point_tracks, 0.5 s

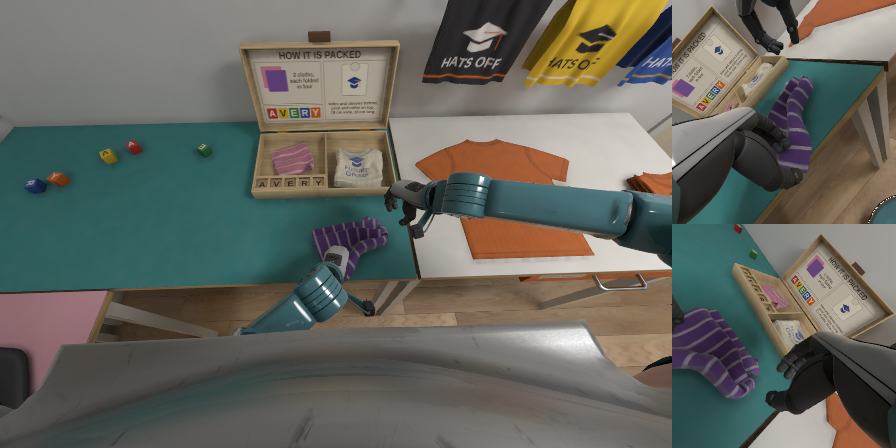R 152 -25 629, 0 49 87, -46 -78 43, 31, tips 15 24 124, 21 70 125, 4 70 125. L 4 125 626, 0 52 86, -15 85 -51, 35, tips 15 -22 124, 21 -71 125, 4 -72 125. Base. Head -3 61. Camera 1420, 0 -49 -87
0: (408.6, 182.6, 0.524)
1: (402.0, 220.8, 0.618)
2: (390.4, 205.3, 0.640)
3: (0.015, 0.024, 0.124)
4: (0.021, 0.070, 0.125)
5: (0.004, 0.070, 0.125)
10: (337.4, 253.5, 0.523)
11: (335.1, 284.3, 0.612)
12: (338.4, 263.3, 0.640)
13: (0.015, -0.022, 0.124)
14: (0.021, -0.071, 0.125)
15: (0.004, -0.072, 0.125)
base: (0.000, 0.000, 0.000)
head: (-0.045, 1.062)

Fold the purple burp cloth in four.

0: (408.6, 182.6, 0.524)
1: (402.1, 220.9, 0.618)
2: (390.4, 205.2, 0.640)
3: (0.015, 0.023, 0.124)
10: (338.4, 254.9, 0.529)
11: (336.0, 285.1, 0.618)
12: (339.2, 264.2, 0.646)
13: (0.015, -0.023, 0.124)
14: (0.021, -0.072, 0.125)
